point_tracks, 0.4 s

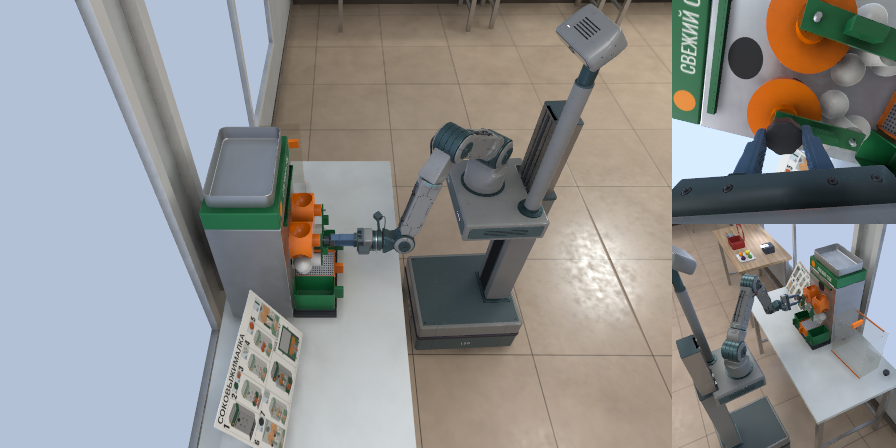R -5 52 1578, -100 0 2, 2 34 94, 40. Base. Camera 1547, -1 -65 -76
0: (370.5, 239.0, 1.576)
1: (333.4, 236.1, 1.550)
2: (333.8, 241.8, 1.606)
base: (0.000, 0.000, 0.000)

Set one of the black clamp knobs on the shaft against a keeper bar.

0: (369.8, 239.5, 1.578)
1: (332.9, 236.5, 1.576)
2: (332.9, 242.2, 1.584)
